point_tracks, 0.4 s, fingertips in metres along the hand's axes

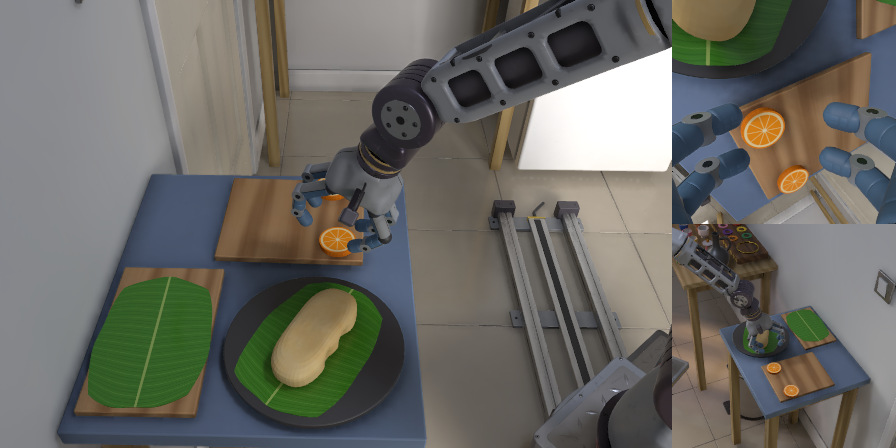R -4 1 875, -36 52 77, -88 -47 -10, 55, tips 18 -36 138, 18 35 136, -18 35 135, -18 -35 136. Base. Camera 697, 0 -73 -69
0: (366.8, 173.3, 0.782)
1: (355.7, 236.3, 0.879)
2: (307.7, 210.7, 0.871)
3 thumb: (0.018, -0.036, 0.138)
4 index: (0.018, 0.035, 0.136)
5 middle: (-0.018, 0.035, 0.135)
6 ring: (-0.018, -0.035, 0.136)
base: (0.000, 0.000, 0.000)

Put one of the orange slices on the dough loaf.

0: (360.4, 166.5, 0.837)
1: (361.0, 227.4, 0.933)
2: (312.5, 209.8, 0.928)
3 thumb: (0.018, -0.036, 0.136)
4 index: (0.018, 0.036, 0.136)
5 middle: (-0.018, 0.036, 0.135)
6 ring: (-0.018, -0.036, 0.136)
